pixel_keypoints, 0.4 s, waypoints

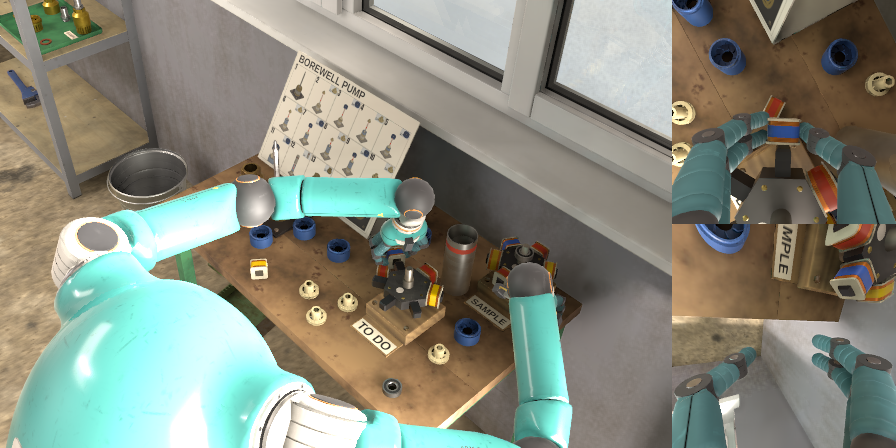R 383 199 1433, 31 43 85, 53 -82 23, 62, tips 0 -40 145, 12 39 147, -12 39 147. L 123 62 1580, -7 46 88, 98 -12 14, 30, tips 0 23 145, 12 -24 146, -12 -24 146. Base. Camera 1960, 0 -74 -67

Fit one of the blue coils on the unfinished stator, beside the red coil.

R697625500691687500714628500t500500500i500501500m500500500 L568506497567542498551546499t500475489i500520493m500521493 B500500500
